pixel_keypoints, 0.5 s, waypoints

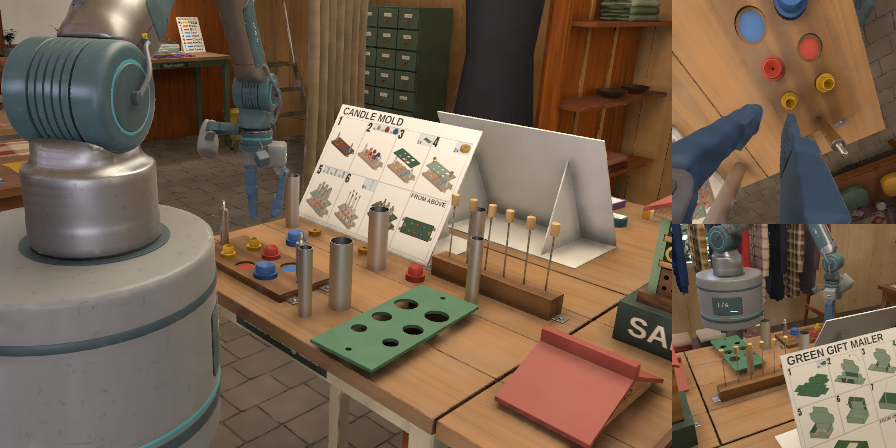R -164 -25 1356, -3 95 32, -100 -4 2, 28. Base. Camera 522, 3 -94 -33

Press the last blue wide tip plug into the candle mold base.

R448404546459484545437483545 B500500500
